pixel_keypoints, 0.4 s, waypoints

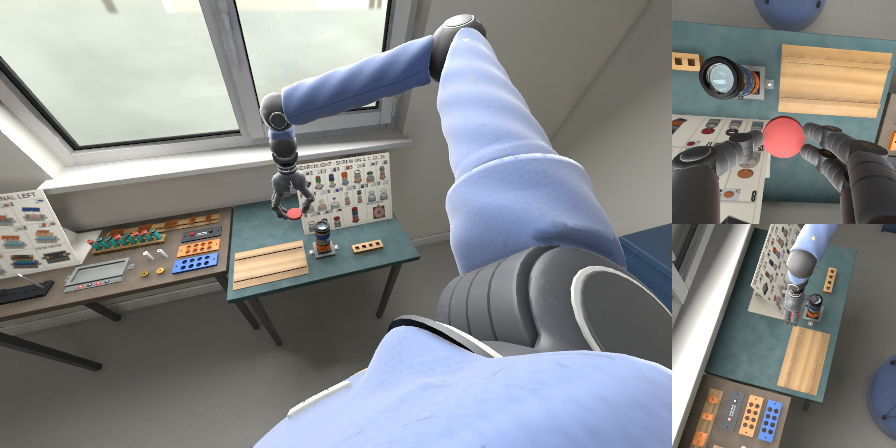R -158 -50 841, -2 68 73, -97 17 -19, 49, tips 0 -38 176, 15 33 178, -15 33 178. Head -35 46. Camera 757, 0 -69 -72

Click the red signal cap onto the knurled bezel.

R480448451489487453475490456t500506499i500496500m500496500 E501500
